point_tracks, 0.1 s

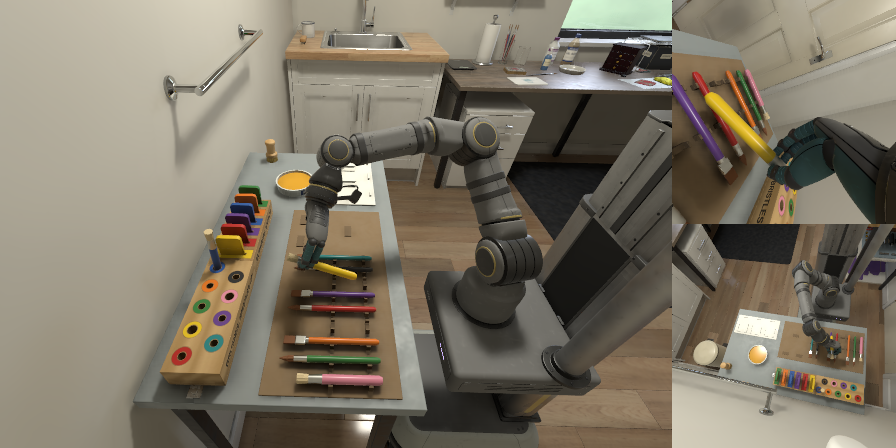R -62 71 617, -40 78 48, 4 54 -84, 10, tips 13 28 104, 20 51 105, 5 50 105. Base. Camera 577, 1 -75 -66
0: (327.4, 210.7, 0.559)
1: (304.2, 254.0, 0.630)
2: (303.6, 263.8, 0.605)
3: (0.013, 0.028, 0.104)
4: (0.020, 0.051, 0.105)
5: (0.005, 0.050, 0.105)
base: (0.000, 0.000, 0.000)

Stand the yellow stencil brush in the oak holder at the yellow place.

0: (324.6, 211.4, 0.538)
1: (289.9, 254.0, 0.597)
2: (289.4, 260.8, 0.580)
3: (0.014, 0.040, 0.100)
4: (0.019, 0.046, 0.103)
5: (0.005, 0.044, 0.103)
